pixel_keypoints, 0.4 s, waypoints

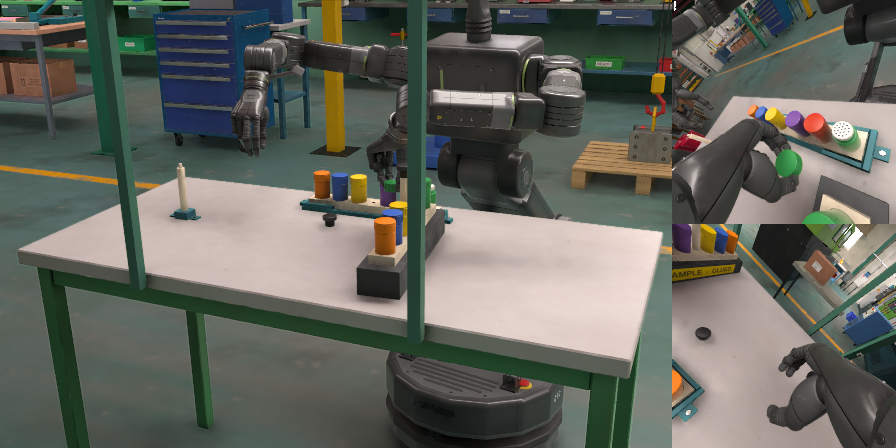R -188 -184 1923, 3 94 34, -22 34 -92, 52, tips 15 13 124, 24 80 125, 7 80 125, -10 40 66, -21 39 59. L 128 -92 1799, 2 94 34, 45 29 -84, 32, tips 15 -22 124, 23 -70 125, 6 -69 125, -10 -43 56, -22 -42 51. Base. Camera 632, -3 -94 -34

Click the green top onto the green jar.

R377305491388374491374385491t500500500i500500500m500500500r500500499l500500500 L575348513577428515572421510t502481495i499511497m500508497r500500500l501501501 B500500500
